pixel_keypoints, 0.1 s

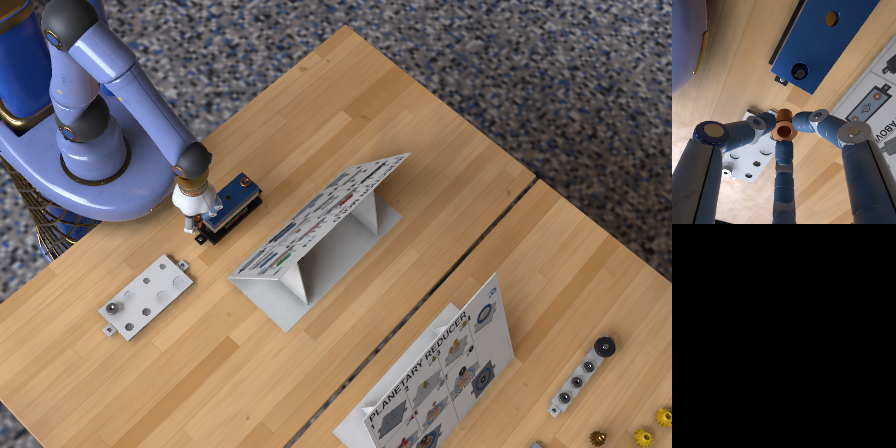R -309 -14 1740, -11 44 89, 73 64 -23, 19, tips 0 -17 146, 16 9 146, -16 9 146. Base. Camera 1734, 11 -43 -90

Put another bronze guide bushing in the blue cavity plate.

R369432508368465507375475509t500510496i488493494m513493494
